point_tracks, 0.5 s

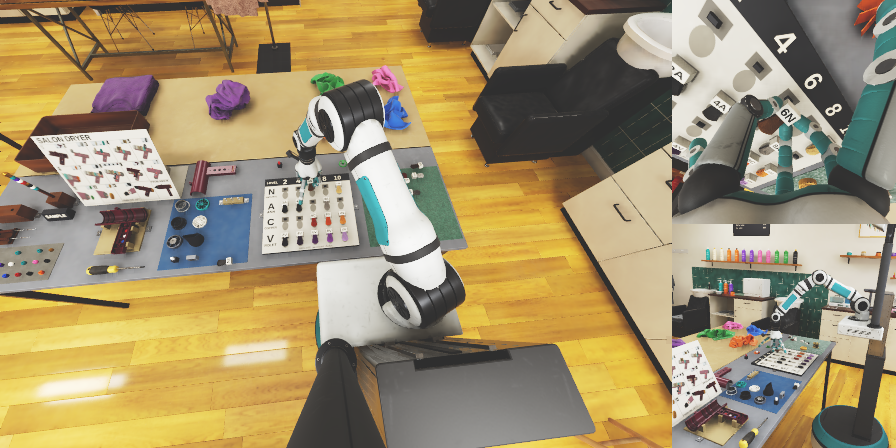R -116 -186 1003, -3 43 90, 100 -1 4, 21, tips 0 -16 149, 111 -36 130, 9 19 145, -9 16 144, -111 -36 130. Base. Camera 1687, 0 -43 -90
0: (307.1, 163.5, 0.895)
1: (304.6, 181.6, 1.002)
2: (313.8, 181.6, 1.004)
3: (0.000, -0.016, 0.149)
4: (0.111, -0.036, 0.130)
5: (0.009, 0.019, 0.145)
6: (-0.009, 0.016, 0.144)
7: (-0.111, -0.036, 0.130)
base: (0.000, 0.000, 0.000)

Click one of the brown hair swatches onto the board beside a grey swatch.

0: (307.9, 167.4, 0.914)
1: (306.6, 184.3, 1.022)
2: (312.3, 184.3, 1.024)
3: (0.000, 0.009, 0.133)
4: (0.112, -0.037, 0.129)
5: (0.003, 0.001, 0.136)
6: (-0.002, 0.000, 0.135)
